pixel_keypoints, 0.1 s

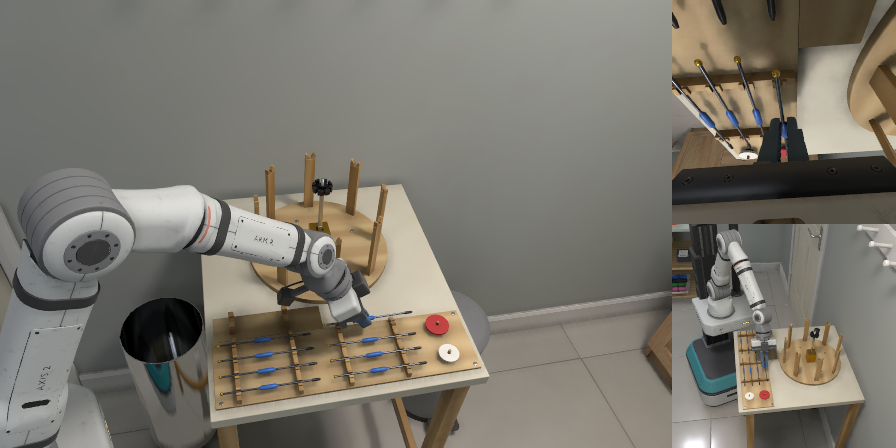R 50 174 1042, 42 58 70, -23 -68 70, 7. Camera 880, 6 -72 -69

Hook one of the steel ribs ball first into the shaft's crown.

R502564462531620470527607466
